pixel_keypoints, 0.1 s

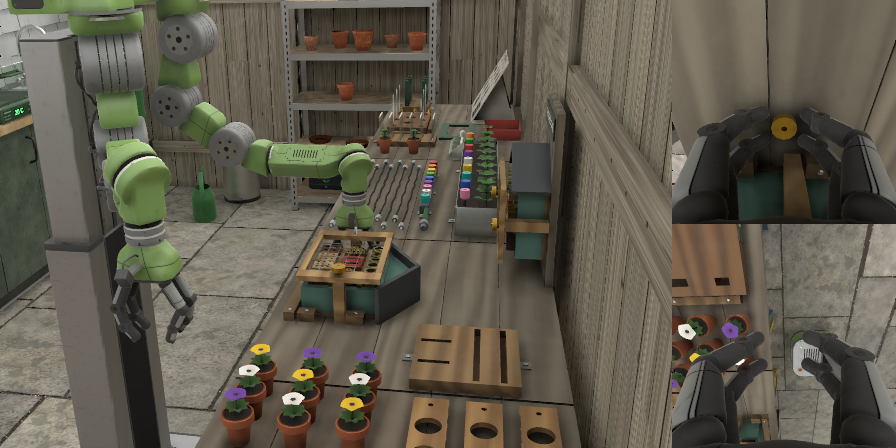R -281 164 1185, 3 94 35, -98 -4 19, 42, tips 18 -29 146, 18 29 146, -18 29 146, -18 -29 147. L 49 88 1905, 3 94 35, 98 4 -18, 34, tips 18 25 147, 18 -25 147, -18 -25 147, -18 25 147. Base. Camera 771, -3 -94 -35

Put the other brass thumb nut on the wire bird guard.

R313549500342655500303652500t500501500i500500500m500500500r500500500 L517484500527551500510550500t500495500i500505500m500505500r500494500 B500500500
